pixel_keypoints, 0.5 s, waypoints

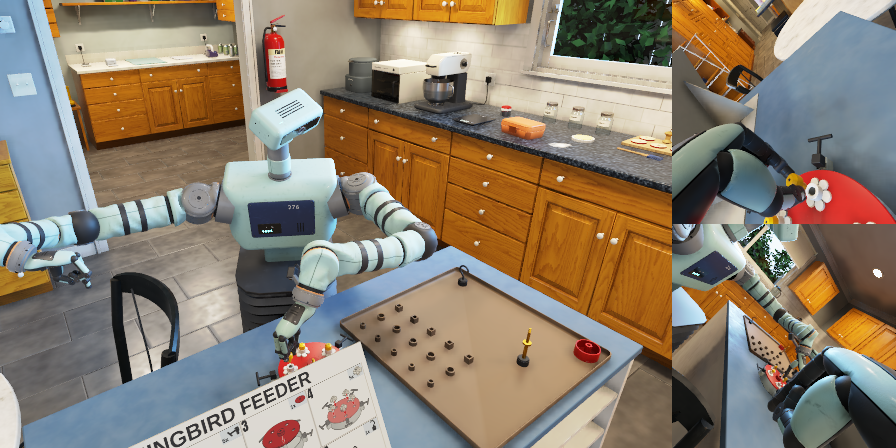R -532 130 978, 43 78 44, 90 -43 -11, 0, tips 18 37 67, 15 40 105, 5 37 63. L -96 269 950, 1 89 45, 56 -38 73, 3, tips 13 -29 104, 13 -51 105, 6 -37 53. Base. Camera 752, -1 -89 -45

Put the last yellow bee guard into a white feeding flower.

R211525500247592500255587500t501500500i500500500m500500500 L451628505456694503451701508t501490497i501508497m500500500 B500500500
